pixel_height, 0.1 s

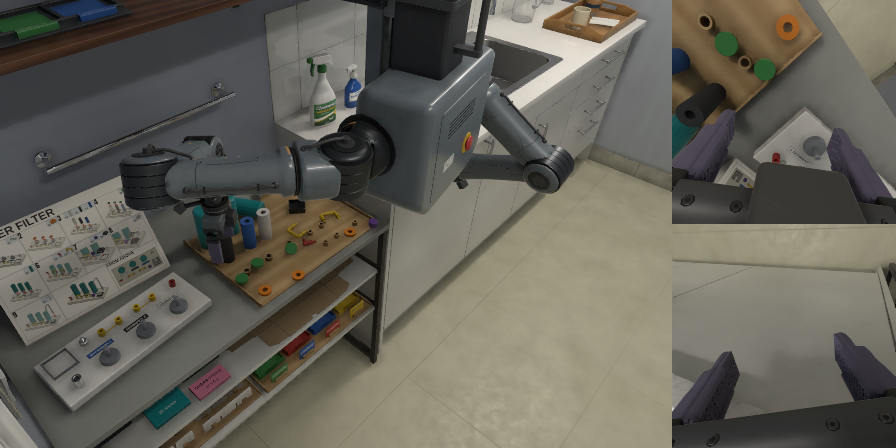R 339 1047 1404, 13 90 41, -51 42 -75, 94. L -299 928 1003, 0 100 0, -11 0 -99, 94. Base. Camera 1118, 0 65 76, 100 0 0

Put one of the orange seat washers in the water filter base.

R436190063 L222246181 B500500500
